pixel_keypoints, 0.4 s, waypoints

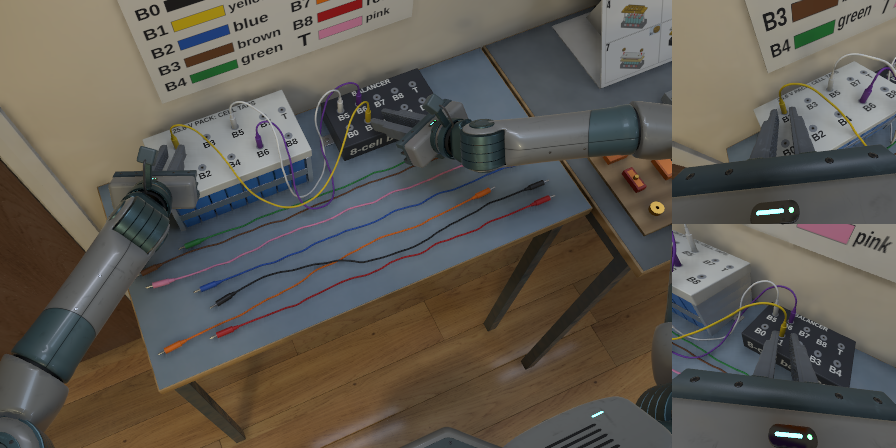R 91 -199 1233, -57 -28 77, 70 -66 27, 19. L -290 -125 1136, -3 -50 86, 100 -2 2, 19. Base. Camera 1101, -3 -45 -89

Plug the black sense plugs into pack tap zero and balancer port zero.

R625348465583375483593348480 L325451453354443471332434470 B500500500
